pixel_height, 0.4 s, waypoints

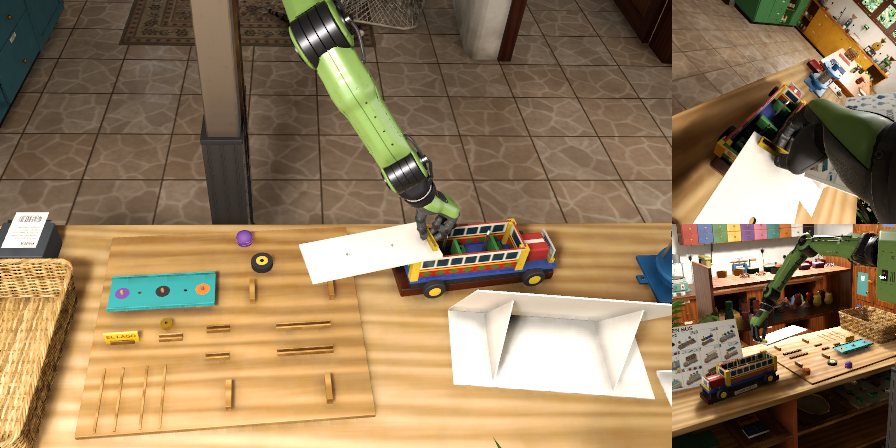R 240 966 923, -7 100 -5, 95 8 31, 9, tips 14 36 124, 23 59 125, 5 61 126, -10 43 56. Base. Camera 1172, 3 72 70, 100 -4 0

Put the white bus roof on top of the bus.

R452200239515514501491t503524490i499491497m500486493r500500500 B500500500
